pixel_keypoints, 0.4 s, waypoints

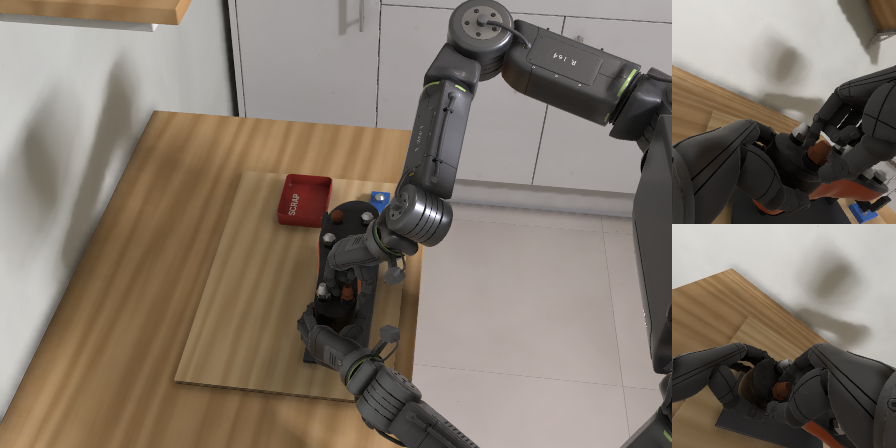R 19 104 1308, 1 74 67, -93 -24 28, 15, tips 12 20 104, 13 59 106, 5 36 62, -8 34 55, -18 32 50. L 1 136 1336, 14 -46 87, 99 10 -11, 59, tips 13 -4 105, 17 -77 105, 3 -76 105, -10 -74 102, -23 -73 92. Base. Camera 1118, 0 -73 -68

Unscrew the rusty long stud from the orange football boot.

R512514497513611494509589503t501501500i500497499m500500500r500500500l500500500 L488699499520634501480627499t502469495i500516500m500510499r501504500l500499499 B500500500
